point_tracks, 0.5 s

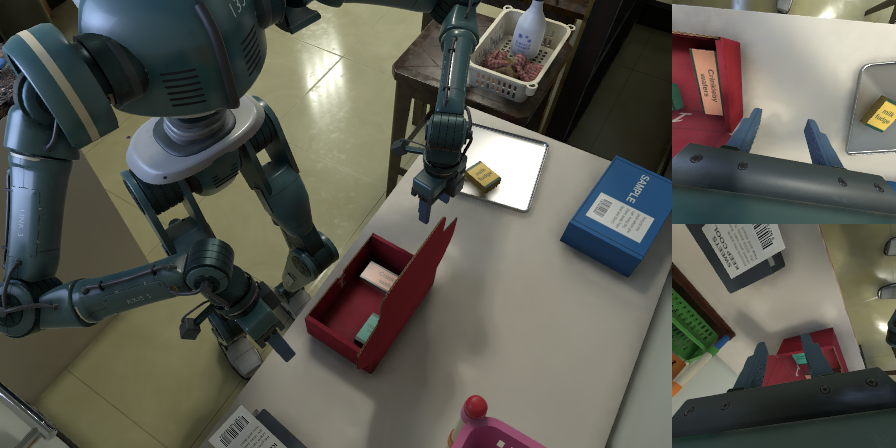R -94 195 896, 39 66 65, -57 -38 73, 45. L 198 -34 1109, 5 59 81, 67 -62 41, 58. Base. Camera 1734, -4 -58 -81
0: (240.7, 301.1, 0.818)
1: (287.5, 354.0, 0.872)
2: (267.6, 332.3, 0.920)
10: (440.0, 165.9, 1.012)
11: (444.9, 194.4, 1.125)
12: (421.8, 217.8, 1.093)
base: (0.000, 0.000, 0.000)

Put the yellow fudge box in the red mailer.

0: (240.8, 301.0, 0.818)
1: (287.5, 354.0, 0.872)
2: (267.7, 332.3, 0.920)
10: (474.3, 130.8, 1.066)
11: (477.6, 162.3, 1.177)
12: (453.1, 181.6, 1.149)
